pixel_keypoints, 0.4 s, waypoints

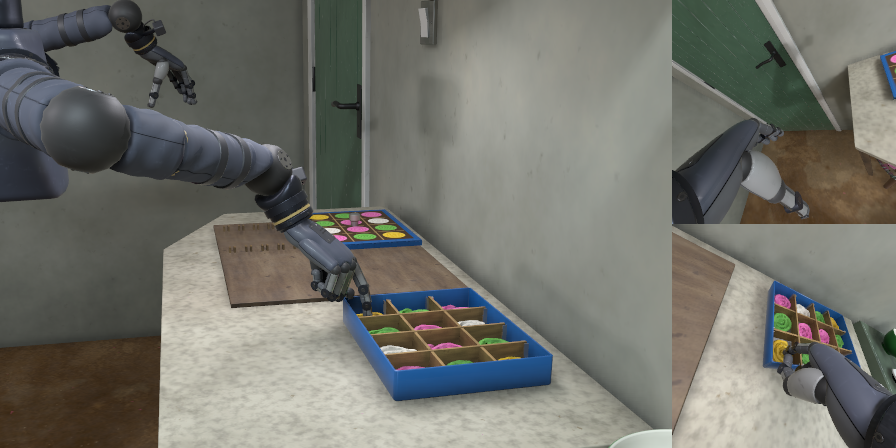R -17 124 1172, -12 96 27, 96 18 -20, 0, tips 33 78 94, 29 110 121, 5 40 64, -10 37 59, -22 37 55. L -390 -293 1893, 0 97 24, -68 18 -71, 96, tips 15 12 123, 21 -106 124, 4 -106 125, -13 -107 122, -28 -104 102. Base. Camera 436, 0 -97 -24

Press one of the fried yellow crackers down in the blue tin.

R498512502482626502495630502t500500500i500499500m500500501r500500500l500500501 L334239500
